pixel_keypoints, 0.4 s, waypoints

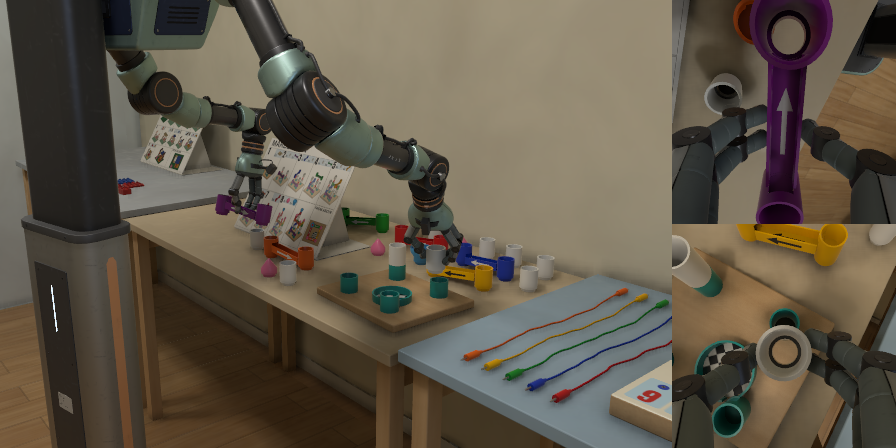R 208 63 1437, 19 71 68, 93 9 -36, 32, tips 0 -26 145, 12 24 146, -12 23 146. L -248 -42 1838, -16 98 7, -52 -2 -85, 22, tips 0 20 145, 12 -19 146, -12 -19 146. Base. Camera 566, -1 -96 -26

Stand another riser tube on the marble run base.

R596493529593551525610554529t500512496i500491497m500490497 L414409500404475503410476497t500489497i500508498m500509497
